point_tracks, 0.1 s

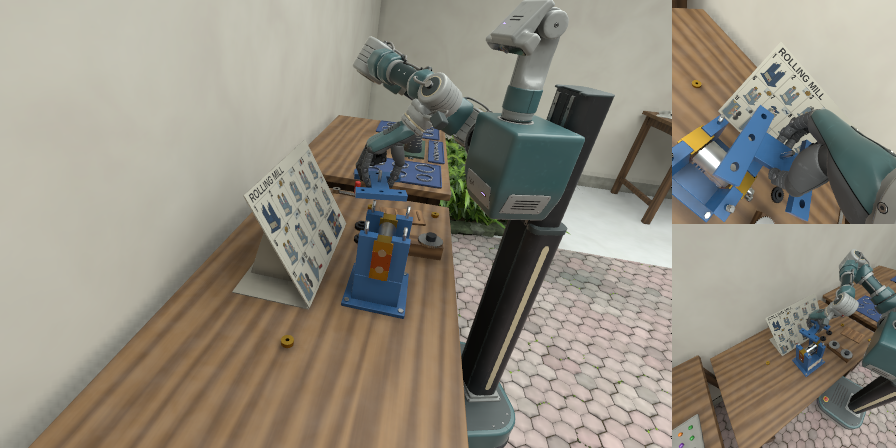R 100 -99 863, -6 86 51, -100 -6 -2, 34, tips 16 23 124, 24 71 125, 6 72 125, -10 43 56, -22 42 51. Base. Camera 1362, 8 -87 -49
0: (385.2, 128.9, 0.802)
1: (390.0, 180.9, 0.864)
2: (366.7, 179.4, 0.863)
3: (0.016, 0.023, 0.124)
4: (0.024, 0.071, 0.125)
5: (0.006, 0.072, 0.125)
6: (-0.010, 0.043, 0.056)
7: (-0.022, 0.042, 0.051)
base: (0.000, 0.000, 0.000)

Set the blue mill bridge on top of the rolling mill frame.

0: (395.2, 140.3, 0.770)
1: (396.3, 193.9, 0.828)
2: (378.8, 191.6, 0.833)
3: (0.019, 0.056, 0.112)
4: (0.022, 0.053, 0.120)
5: (0.005, 0.056, 0.119)
6: (-0.011, 0.044, 0.055)
7: (-0.021, 0.042, 0.051)
